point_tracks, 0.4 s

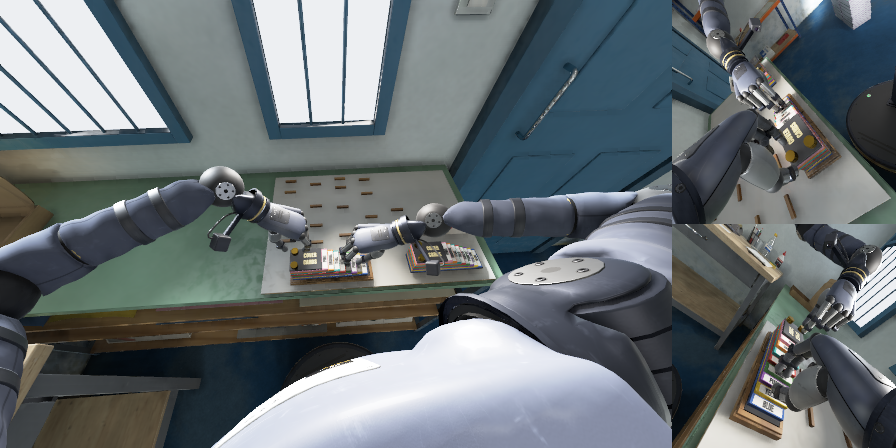R 47 96 587, -34 55 76, -94 -15 -32, 15, tips 15 32 124, 24 62 125, 6 61 125, -10 40 66, -21 39 59. L -103 61 556, 0 57 82, -100 -4 2, 20, tips 15 -23 124, 15 -72 125, 6 -44 69, -10 -41 62, -22 -39 58. Base. Head -23 55. Camera 598, 0 -58 -82
0: (374.6, 236.6, 0.496)
1: (358.7, 260.4, 0.592)
2: (346.7, 259.1, 0.581)
3: (0.015, 0.032, 0.124)
4: (0.024, 0.062, 0.125)
5: (0.006, 0.061, 0.125)
6: (-0.010, 0.040, 0.066)
7: (-0.021, 0.039, 0.059)
10: (284.7, 219.0, 0.457)
11: (285.3, 247.1, 0.556)
12: (301.5, 247.8, 0.555)
13: (0.015, -0.023, 0.124)
14: (0.015, -0.072, 0.125)
15: (0.006, -0.044, 0.069)
16: (-0.010, -0.041, 0.062)
17: (-0.022, -0.039, 0.058)
base: (0.000, 0.000, 0.000)
head: (-0.399, 0.958)

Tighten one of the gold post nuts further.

0: (374.0, 237.5, 0.500)
1: (359.2, 261.2, 0.597)
2: (346.4, 259.9, 0.586)
3: (0.015, 0.031, 0.125)
5: (0.006, 0.064, 0.127)
10: (284.8, 218.6, 0.458)
11: (285.3, 246.7, 0.557)
12: (301.7, 247.4, 0.556)
13: (0.015, -0.022, 0.124)
14: (0.015, -0.071, 0.125)
15: (0.006, -0.044, 0.074)
16: (-0.010, -0.041, 0.066)
17: (-0.021, -0.039, 0.059)
